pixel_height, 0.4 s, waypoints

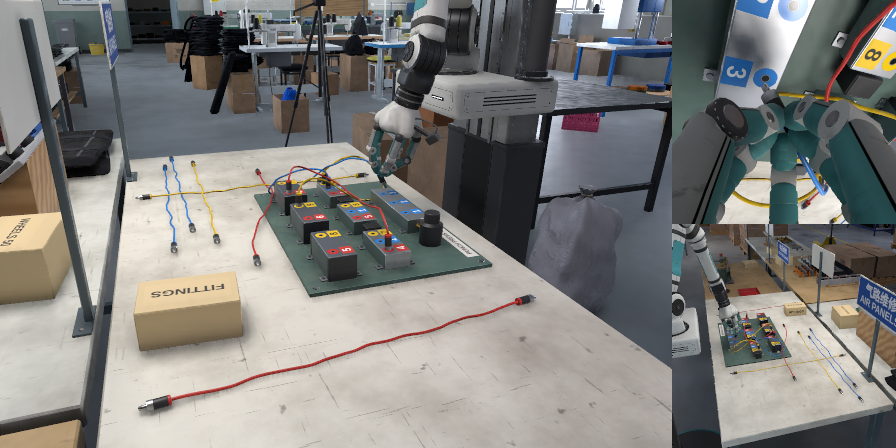R 103 337 1119, -30 95 8, -92 -31 26, 6, tips 0 -12 147, 12 -4 148, 7 8 147, -6 8 147, -12 -4 147. Base. Camera 437, 0 39 92, 100 0 0

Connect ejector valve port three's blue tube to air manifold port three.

R380172090500500500494t500501500i499501500m493499497r506496496l501501499 B500500500
